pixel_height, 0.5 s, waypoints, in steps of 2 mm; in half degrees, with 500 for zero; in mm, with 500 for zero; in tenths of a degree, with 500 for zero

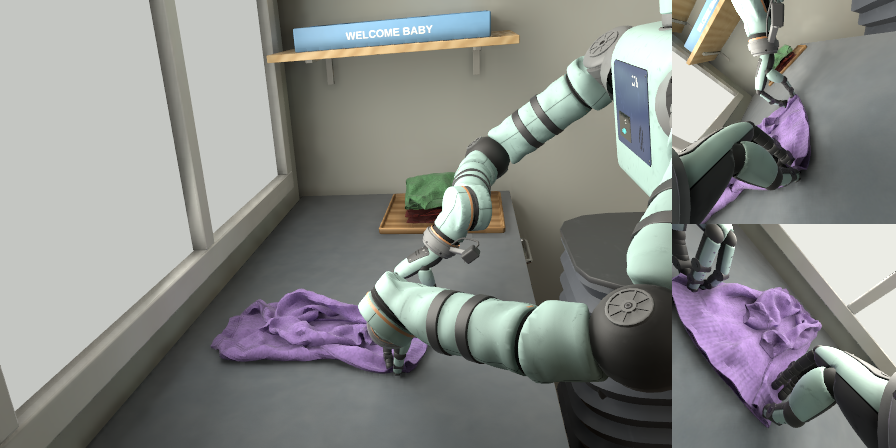R 92 494 956, -1 100 0, -99 -1 11, 16, tips 12 17 105, 18 47 106, 3 43 106. L 47 495 783, -2 98 17, 7 17 -98, 0, tips 13 -30 105, 19 -43 106, 3 -42 107. Base. Camera 1290, -3 32 95, 100 9 0

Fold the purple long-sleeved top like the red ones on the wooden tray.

R412309396500500500484t503526493i498482493m501491495 L395363397500500500500t502476490i497516493m501510495 B500500500
